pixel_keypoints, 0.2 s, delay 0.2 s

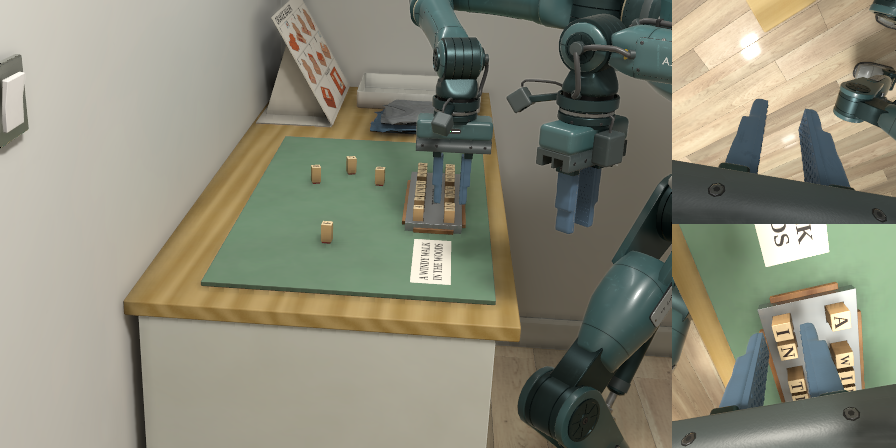R 174 -45 1493, -2 93 36, -99 -6 9, 27. L 285 -6 1166, -2 93 36, 76 -22 61, 27. Base. Camera 562, 2 -93 -36

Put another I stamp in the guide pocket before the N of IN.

R620271483 L747345500
